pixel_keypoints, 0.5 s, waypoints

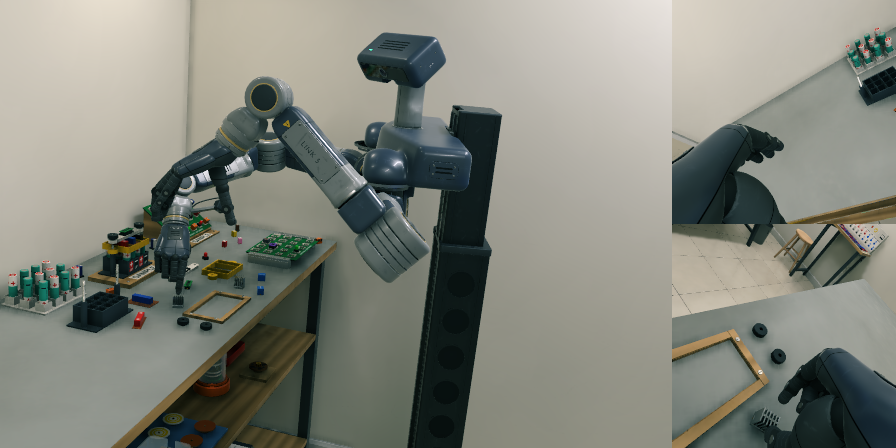R -359 141 1654, -8 96 26, 15 27 -95, 14, tips 15 27 124, 15 67 125, 6 43 73, -10 41 66, -21 39 60. L -234 -15 1209, -8 96 26, 100 9 -2, 96, tips 15 12 123, 21 -106 124, 4 -106 125, -13 -107 122, -28 -104 102. Base. Camera 650, 9 -96 -26

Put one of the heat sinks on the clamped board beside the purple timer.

R344531503343601503341609503t500501500i500499500m500500500r500500499l500500500 L363380500394490500326481500 B500500500
